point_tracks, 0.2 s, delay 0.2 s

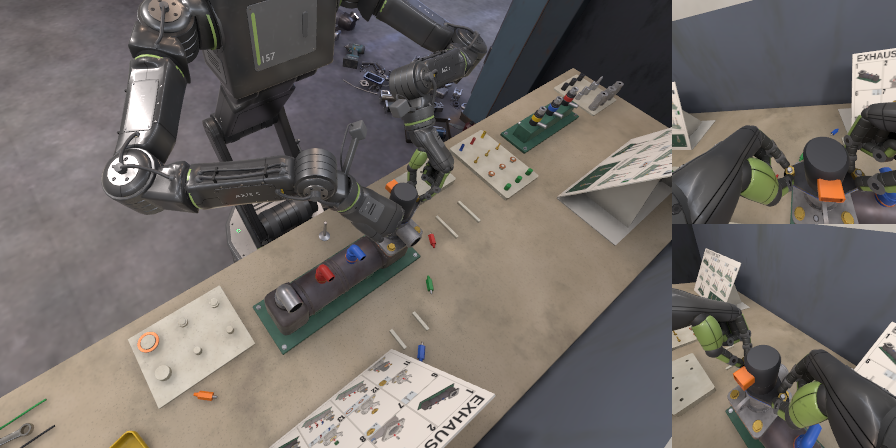R 96 -13 733, 15 15 98, 87 45 -20, 0, tips 17 35 124, 16 57 124, 7 45 63, -10 42 56, -22 41 51. L 174 -64 770, -27 79 55, -87 -45 22, 1, tips 14 -36 123, 16 -58 124, 7 -45 63, -10 -43 56, -22 -42 51. Base. Camera 821, 6 -53 -85
0: (381.1, 204.7, 0.616)
1: (378.0, 214.1, 0.735)
2: (387.0, 218.6, 0.731)
3: (0.017, 0.035, 0.124)
4: (0.016, 0.057, 0.124)
5: (0.007, 0.045, 0.063)
6: (-0.010, 0.042, 0.056)
7: (-0.022, 0.041, 0.051)
10: (441.7, 141.1, 0.703)
11: (412.7, 190.7, 0.772)
12: (421.6, 194.9, 0.768)
13: (0.014, -0.036, 0.123)
14: (0.016, -0.058, 0.124)
15: (0.007, -0.045, 0.063)
16: (-0.010, -0.043, 0.056)
17: (-0.022, -0.042, 0.051)
base: (0.000, 0.000, 0.000)

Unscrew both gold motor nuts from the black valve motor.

0: (383.6, 207.1, 0.613)
1: (377.5, 215.3, 0.733)
2: (388.5, 219.7, 0.729)
3: (0.017, 0.033, 0.123)
4: (0.015, 0.060, 0.124)
5: (0.007, 0.044, 0.064)
6: (-0.009, 0.042, 0.056)
7: (-0.021, 0.041, 0.051)
10: (439.3, 140.1, 0.703)
11: (411.6, 190.9, 0.770)
12: (423.2, 195.3, 0.765)
13: (0.014, -0.032, 0.123)
14: (0.016, -0.062, 0.124)
15: (0.007, -0.045, 0.064)
16: (-0.010, -0.042, 0.057)
17: (-0.022, -0.041, 0.052)
